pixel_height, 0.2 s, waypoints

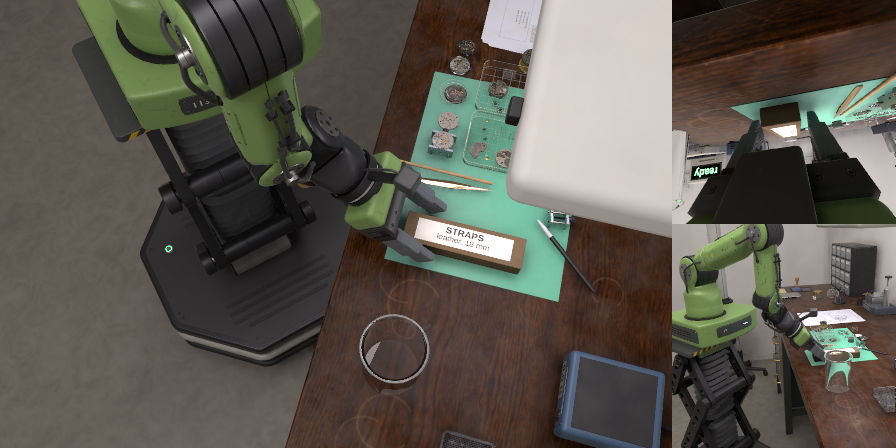R 96 816 358, 68 70 -20, 28 0 96, 64. Camera 840, -3 91 41, 100 3 0

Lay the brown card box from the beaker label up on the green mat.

R425225034
